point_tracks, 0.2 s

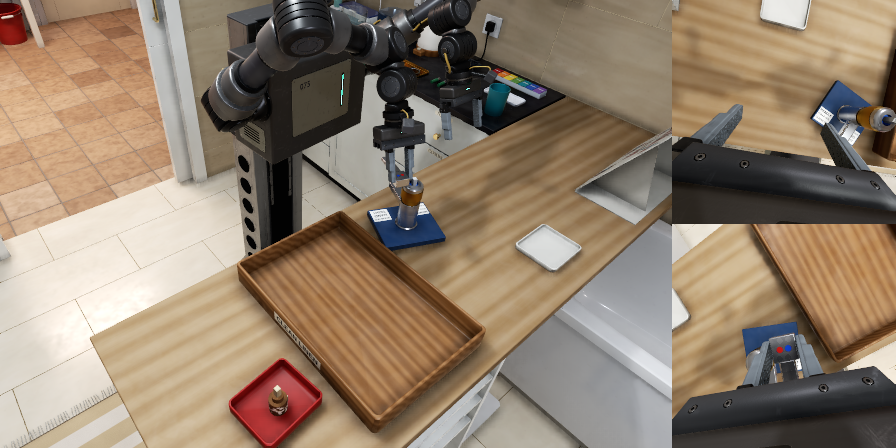R 152 -114 1132, 8 92 38, -93 20 -29, 33. L 341 -256 1288, 18 89 41, -78 38 -49, 110. Base. Camera 1728, 5 -74 -67
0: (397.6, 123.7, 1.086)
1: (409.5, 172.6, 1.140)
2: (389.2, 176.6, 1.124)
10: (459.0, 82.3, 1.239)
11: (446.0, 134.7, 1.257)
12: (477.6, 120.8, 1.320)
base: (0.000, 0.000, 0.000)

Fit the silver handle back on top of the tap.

0: (411.0, 117.3, 1.111)
1: (414.8, 166.9, 1.159)
2: (407.3, 168.0, 1.154)
10: (458.8, 82.3, 1.238)
11: (445.7, 134.8, 1.257)
12: (477.5, 120.9, 1.320)
